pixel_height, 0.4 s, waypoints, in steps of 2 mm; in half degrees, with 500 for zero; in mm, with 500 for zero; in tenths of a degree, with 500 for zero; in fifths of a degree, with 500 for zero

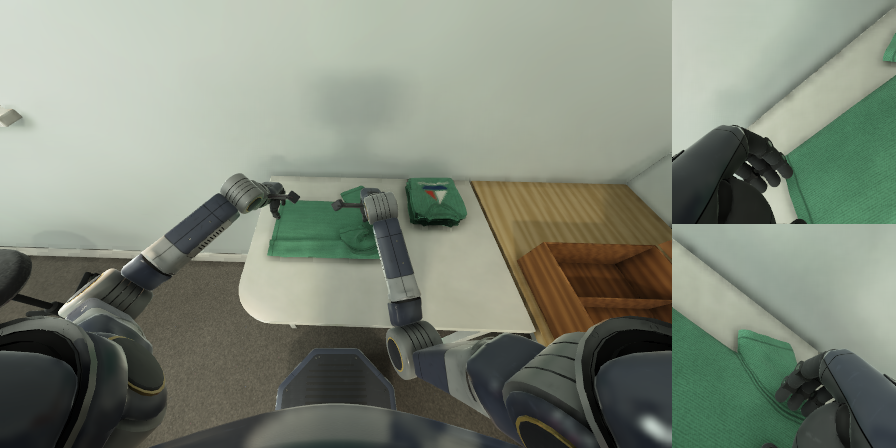R 97 588 475, 1 99 14, 5 -14 99, 40, tips 15 20 124, 21 74 125, 4 75 125, -13 75 122, -28 77 110. L -181 558 463, 0 100 6, -6 6 -100, 40, tips 14 -20 124, 21 -74 126, 4 -74 125, -12 -75 122, -28 -77 109. Base. Head 0 54. Camera 1419, 0 81 59, 100 0 0

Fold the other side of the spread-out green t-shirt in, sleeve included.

R364207422500500500501t500500500i500500500m500500500r500500500l500500500 L279208431500500500501t500500500i500500500m500500500r500500500l500500500 E499500
